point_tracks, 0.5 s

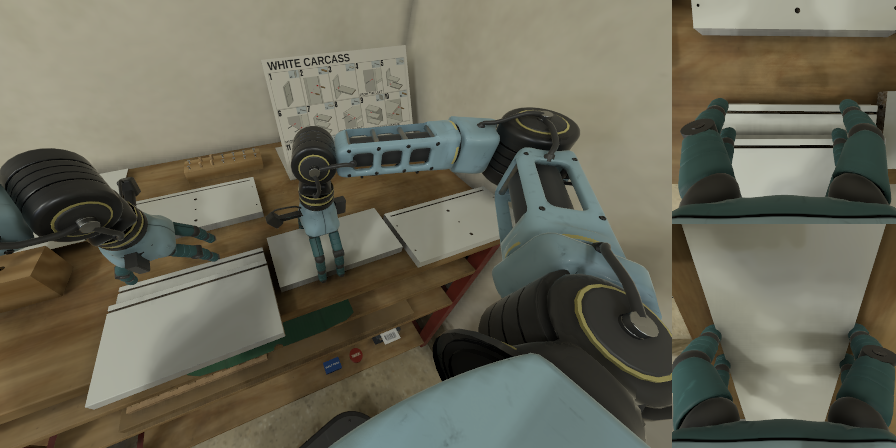R -34 51 539, 0 69 72, -37 -67 64, 112, tips 19 -70 128, 19 72 127, -19 72 127, -19 -70 128. L -288 59 445, -13 39 91, 93 -26 25, 112, tips 19 66 131, 19 -66 131, -19 -66 131, -19 66 131. Base. Head -35 46. Camera 439, 0 -69 -72
0: (316.3, 204.9, 0.452)
1: (330.1, 271.6, 0.496)
2: (309.7, 225.7, 0.581)
3: (0.019, -0.070, 0.128)
4: (0.019, 0.072, 0.127)
5: (-0.019, 0.072, 0.127)
6: (-0.019, -0.070, 0.128)
10: (128.9, 232.3, 0.335)
11: (210.3, 246.1, 0.461)
12: (128.1, 268.3, 0.428)
13: (0.019, 0.066, 0.131)
14: (0.019, -0.066, 0.131)
15: (-0.019, -0.066, 0.131)
16: (-0.019, 0.066, 0.131)
base: (0.000, 0.000, 0.000)
head: (-0.611, 0.806)

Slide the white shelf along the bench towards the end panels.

0: (331.3, 236.9, 0.409)
1: (344.7, 306.5, 0.453)
2: (320.7, 251.9, 0.537)
3: (0.019, -0.032, 0.134)
4: (0.019, 0.009, 0.130)
5: (-0.019, 0.011, 0.130)
6: (-0.019, -0.008, 0.130)
10: (129.3, 232.0, 0.336)
11: (210.4, 245.9, 0.461)
12: (128.2, 268.1, 0.429)
